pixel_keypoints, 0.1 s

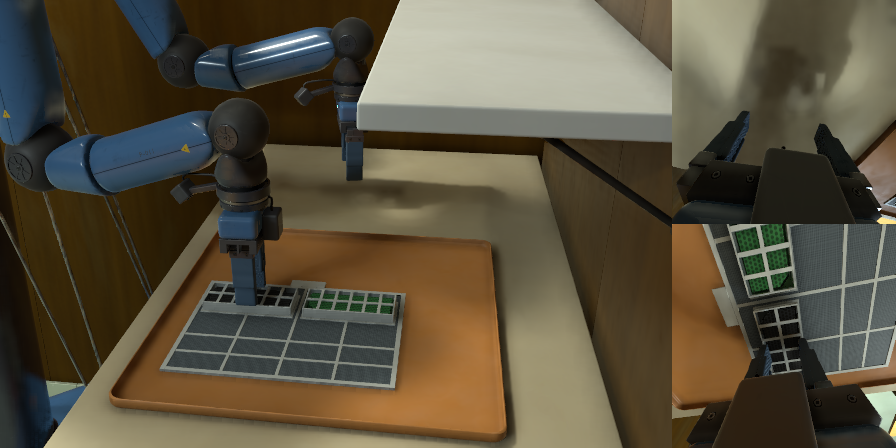R -116 85 1049, 2 91 41, -13 41 -90, 41. L 29 -110 1412, 1 91 41, 7 41 -91, 94. Base. Camera 546, 0 -91 -42

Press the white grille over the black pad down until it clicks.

R411493507419596507410629507 L517315499520427499514395499 B500500500
